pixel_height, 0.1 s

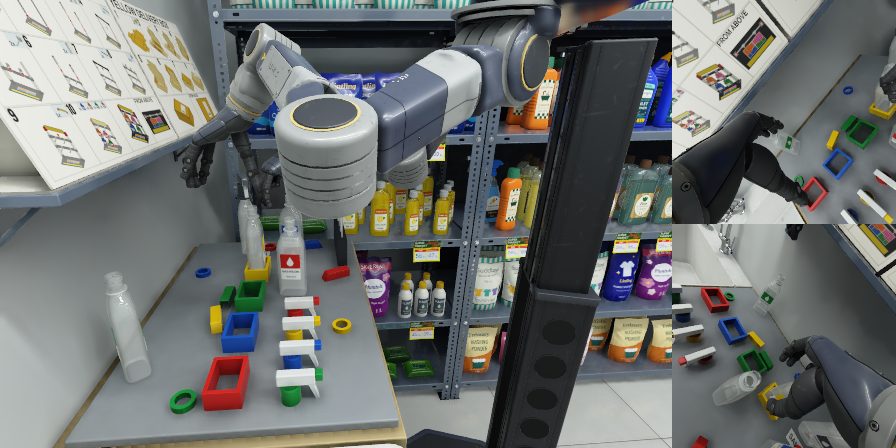R -146 278 901, -2 100 0, -84 -2 -54, 61, tips 15 9 124, 24 84 126, 6 85 125, -10 41 66, -21 39 59. L -202 164 653, 0 100 0, 97 0 -26, 96, tips 15 12 123, 21 -106 124, 4 -106 125, -13 -107 122, -28 -104 102. Base. Camera 563, 0 36 93, 100 1 0

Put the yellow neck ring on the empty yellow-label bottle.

R293210266501482499500t500500500i500500500m500500500l500500500 L227180399 B500500500
